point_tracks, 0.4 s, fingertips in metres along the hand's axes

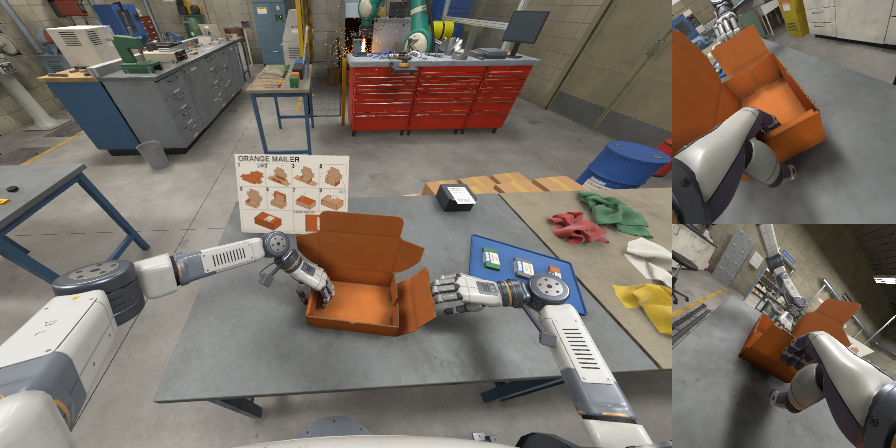R 278 218 594, -54 53 66, -83 -49 -28, 46, tips 15 16 124, 21 78 125, 4 77 126, -13 79 122, -28 80 109. L -64 235 674, 2 85 53, -99 -6 13, 37, tips 15 -20 124, 21 -73 125, 4 -72 125, -12 -74 121, -27 -76 110. Base. Head -2 45. Camera 1460, 0 -71 -70
0: (483.5, 290.2, 0.516)
1: (448.2, 310.0, 0.604)
2: (430.8, 300.3, 0.585)
3 thumb: (0.015, 0.016, 0.124)
4 index: (0.021, 0.078, 0.125)
5 middle: (0.004, 0.077, 0.126)
6 ring: (-0.013, 0.079, 0.122)
7 little: (-0.028, 0.080, 0.109)
10: (310.8, 271.9, 0.611)
11: (304.5, 300.0, 0.678)
12: (323.1, 302.1, 0.671)
13 thumb: (0.015, -0.020, 0.124)
14 index: (0.021, -0.073, 0.125)
15 middle: (0.004, -0.072, 0.125)
16 ring: (-0.012, -0.074, 0.121)
17 little: (-0.027, -0.076, 0.110)
base: (0.000, 0.000, 0.000)
head: (-0.043, 0.782)

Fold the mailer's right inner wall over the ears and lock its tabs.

0: (467.8, 284.4, 0.518)
1: (428.5, 303.2, 0.602)
2: (413.8, 292.4, 0.574)
4 index: (0.021, 0.077, 0.125)
5 middle: (0.004, 0.078, 0.125)
10: (311.2, 273.0, 0.616)
11: (304.0, 301.0, 0.683)
12: (323.3, 303.3, 0.675)
14 index: (0.022, -0.074, 0.125)
15 middle: (0.003, -0.077, 0.126)
16 ring: (-0.013, -0.079, 0.123)
